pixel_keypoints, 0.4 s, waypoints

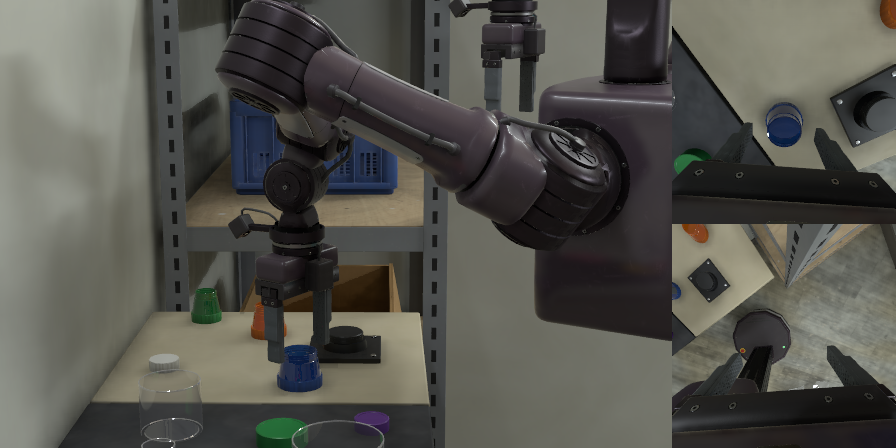R 252 -169 1593, 1 98 21, 53 -19 83, 110. L -47 152 1399, 1 98 21, 61 -18 78, 80. Base. Camera 504, -1 -98 -21

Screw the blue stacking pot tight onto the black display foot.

R674200500 L462586506 B500500500
